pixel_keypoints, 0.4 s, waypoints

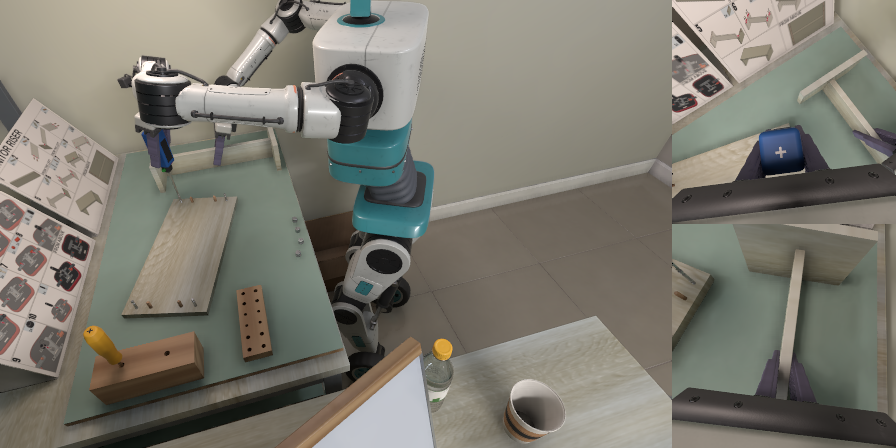R -414 -224 1322, -30 75 59, -27 -66 70, 16. L -491 -186 1061, -27 65 71, 17 -69 70, 42. Base. Camera 1534, -4 -72 -69

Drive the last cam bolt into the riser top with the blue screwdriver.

R385357500381405504381401496 L324353509331399505322414511 B500500500
